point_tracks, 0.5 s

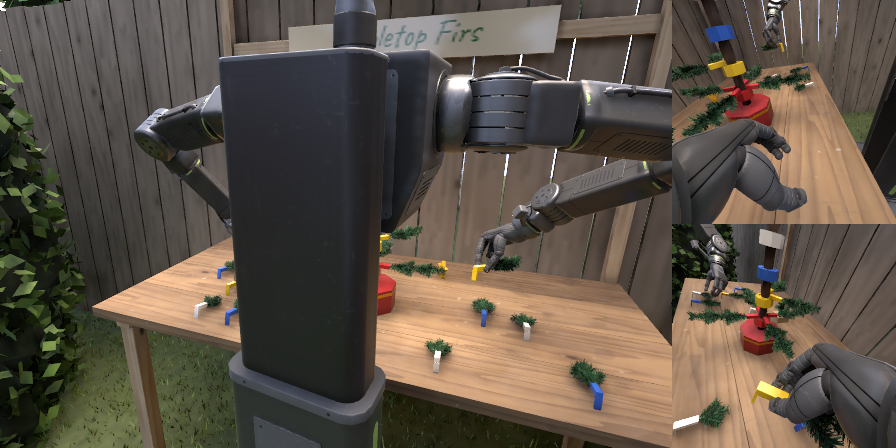R 343 98 858, -38 92 6, -38 -21 90, 7, tips 12 27 105, 20 46 106, 5 47 105, -8 34 48, -18 34 44. L -179 147 999, 2 97 -24, -100 0 -7, 45, tips 12 -11 105, 20 -68 106, 5 -68 105, -8 -34 56, -18 -33 50. Base. Camera 541, 0 -96 -29
0: (502.5, 217.3, 0.851)
1: (486.2, 266.6, 0.846)
2: (477.6, 263.0, 0.870)
3: (0.012, 0.027, 0.105)
4: (0.020, 0.046, 0.106)
5: (0.005, 0.047, 0.105)
6: (-0.008, 0.034, 0.048)
7: (-0.018, 0.034, 0.044)
10: (270.5, 233.8, 1.028)
11: (257.3, 277.1, 0.997)
12: (281.4, 276.8, 1.002)
13: (0.012, -0.011, 0.105)
14: (0.020, -0.068, 0.106)
15: (0.005, -0.068, 0.105)
16: (-0.008, -0.034, 0.056)
17: (-0.018, -0.033, 0.050)
base: (0.000, 0.000, 0.000)

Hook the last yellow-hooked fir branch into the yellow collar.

0: (502.2, 216.9, 0.852)
1: (484.7, 265.8, 0.849)
2: (478.3, 263.1, 0.867)
3: (0.015, 0.043, 0.099)
4: (0.018, 0.036, 0.103)
5: (0.004, 0.040, 0.101)
6: (-0.008, 0.035, 0.047)
10: (270.5, 233.9, 1.028)
11: (257.3, 277.1, 0.998)
12: (281.3, 276.9, 1.002)
13: (0.013, -0.010, 0.105)
17: (-0.018, -0.033, 0.049)
base: (-0.046, 0.136, -0.175)
